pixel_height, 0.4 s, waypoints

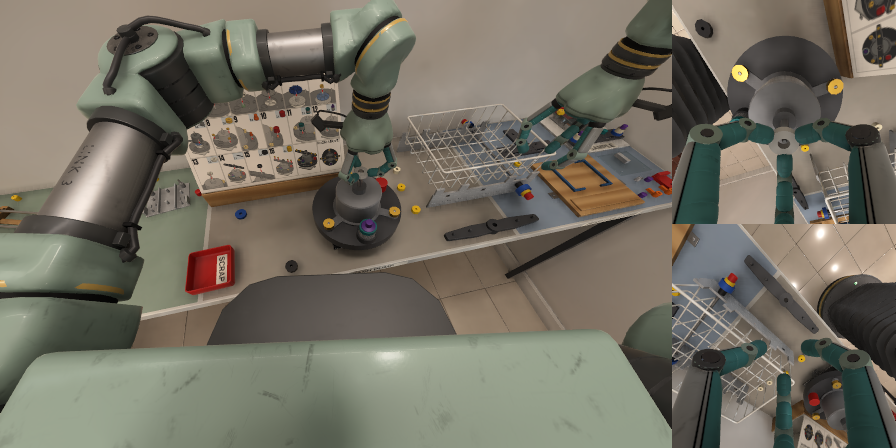R 414 305 361, -1 100 0, -88 -1 -47, 45, tips 0 -31 146, 27 15 147, -26 15 146. L 55 362 357, 0 100 0, -34 0 94, 26, tips 0 22 131, 18 -10 131, -18 -9 131. Base. Camera 555, 0 85 53, 100 0 0

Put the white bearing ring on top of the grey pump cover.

R541151250500500500500t500500500i499500500m500500500 L360178180500500499485t500495497i492504495m507503496 B500500500
